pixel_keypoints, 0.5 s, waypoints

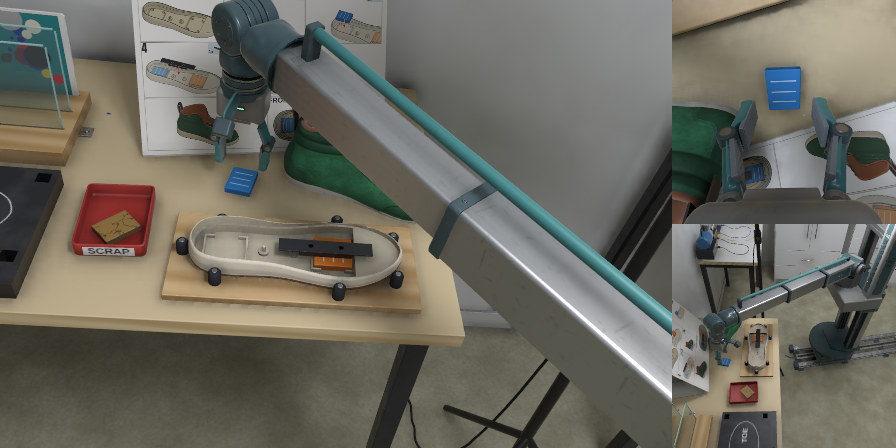R -149 -107 1023, -12 71 70, -98 -20 4, 58. Camera 1509, 12 -71 -69

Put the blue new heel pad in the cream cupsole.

R407337530429435527383420527
